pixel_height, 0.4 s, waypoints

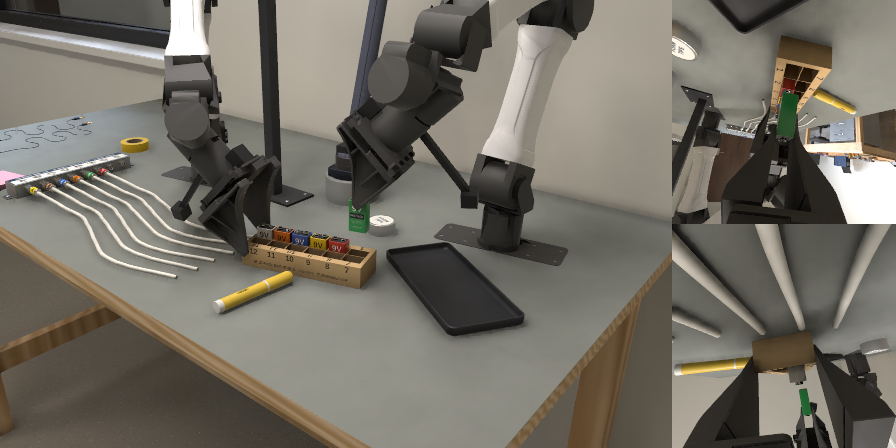R -124 403 860, 66 69 -29, 40 0 92, 62. L 37 315 801, -65 71 28, -40 0 -92, 16. Camera 429, 0 40 92, 100 0 0

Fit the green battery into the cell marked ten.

R252239027500500500490 L339192123492500497495
